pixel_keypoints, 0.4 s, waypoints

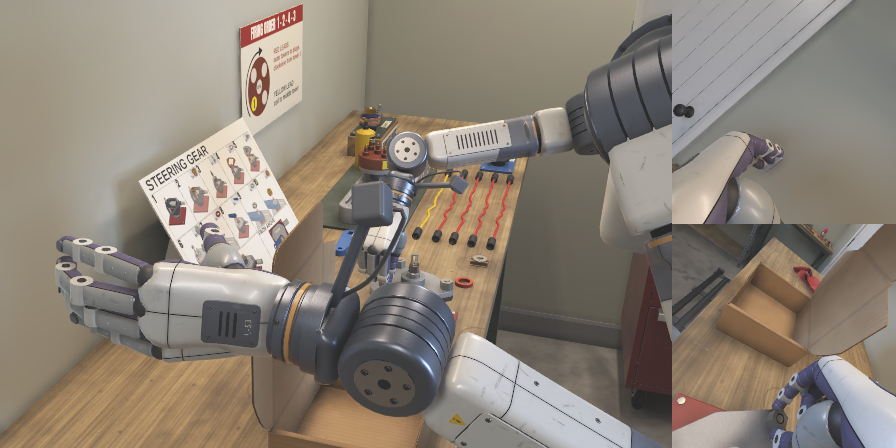R 82 103 1333, -2 92 40, -46 35 -82, 4, tips 11 33 123, 21 59 125, 6 43 70, -10 40 62, -21 40 56. L -152 16 632, -58 -36 73, 81 -13 57, 96, tips 15 12 123, 21 -106 124, 4 -106 125, -13 -107 122, -28 -104 102. Base. Camera 725, 2 -92 -39

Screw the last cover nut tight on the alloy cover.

R552491499553589494543591505t510522492i499478490m500500496r500500496l500500498 L380626500 B500500500
